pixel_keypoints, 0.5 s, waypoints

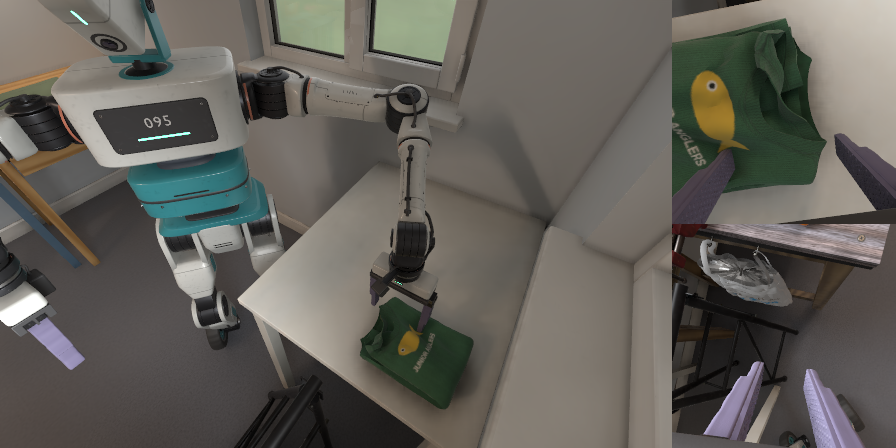R -472 224 539, 6 81 58, -86 -25 44, 46. L 149 213 745, 5 71 70, -81 -38 45, 112. Base. Camera 1507, -1 -70 -72

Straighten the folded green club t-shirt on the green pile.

R186622500 L567577454540604458586642463 B500500500
